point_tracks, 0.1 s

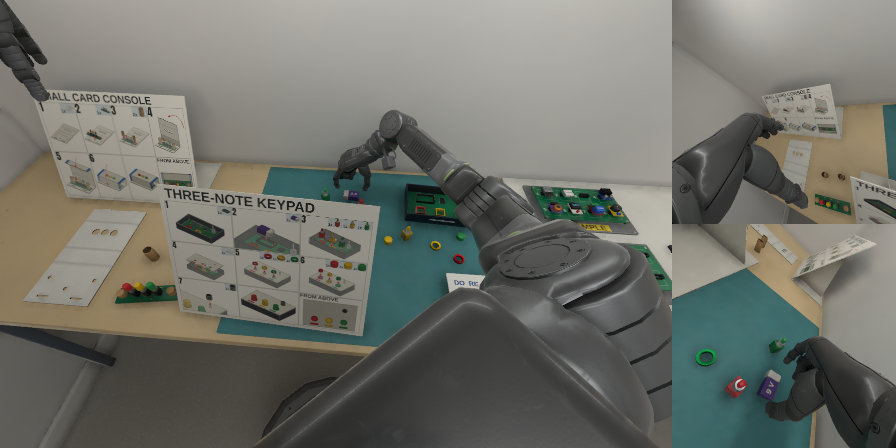R 45 -113 834, 0 61 80, -99 -9 7, 44, tips 15 6 125, 15 87 125, 7 44 74, -10 40 67, -21 39 59. L -400 -201 373, -1 61 80, 57 65 -49, 96, tips 15 12 123, 21 -106 124, 4 -106 125, -13 -107 122, -28 -104 102. Base. Head -35 52. Camera 643, 0 -61 -80
0: (352.2, 152.3, 0.738)
1: (361.1, 185.9, 0.831)
2: (339.5, 184.1, 0.836)
3: (0.015, 0.006, 0.125)
4: (0.015, 0.087, 0.125)
5: (0.007, 0.044, 0.074)
6: (-0.010, 0.040, 0.067)
7: (-0.021, 0.039, 0.059)
10: (-69.2, -54.6, 0.278)
11: (35.8, 89.6, 0.345)
12: (31.6, 55.4, 0.402)
13: (0.015, 0.012, 0.123)
14: (0.021, -0.106, 0.124)
15: (0.004, -0.106, 0.125)
16: (-0.013, -0.107, 0.122)
17: (-0.028, -0.104, 0.102)
base: (0.000, 0.000, 0.000)
head: (-0.612, 0.912)

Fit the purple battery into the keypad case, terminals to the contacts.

0: (352.6, 154.2, 0.742)
1: (360.6, 187.3, 0.836)
2: (340.7, 185.7, 0.840)
3: (0.015, 0.010, 0.125)
4: (0.015, 0.081, 0.125)
5: (0.007, 0.043, 0.074)
6: (-0.010, 0.041, 0.066)
7: (-0.021, 0.040, 0.059)
10: (-69.4, -54.6, 0.278)
11: (35.7, 89.6, 0.345)
12: (31.5, 55.5, 0.402)
